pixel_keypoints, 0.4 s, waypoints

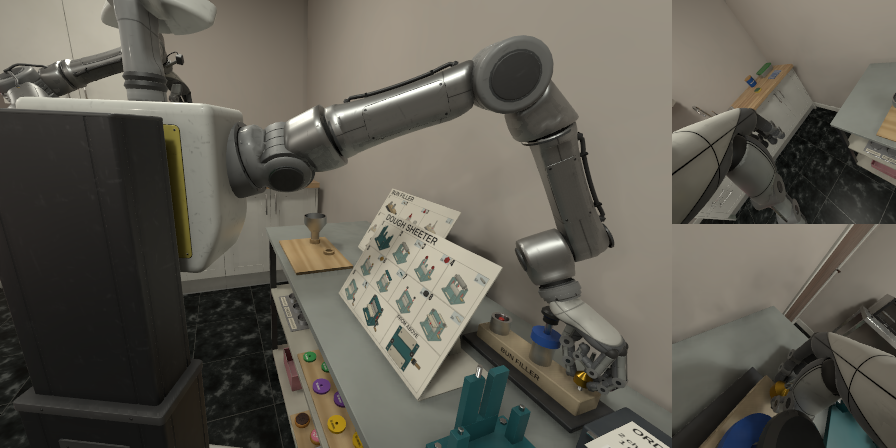R 456 278 558, -4 96 29, 54 26 -80, 17, tips 16 34 134, 25 68 135, 7 68 135, -11 47 60. L -540 -378 1065, -4 96 29, -7 28 -96, 104, tips 9 10 133, 25 -112 135, 7 -113 135, -11 -113 131. Base. Camera 491, 4 -96 -29

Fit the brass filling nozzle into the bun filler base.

R761647505736725494750736516t498520493i498489496m500492497r500500500 L343283500337337500356340500 B500500500
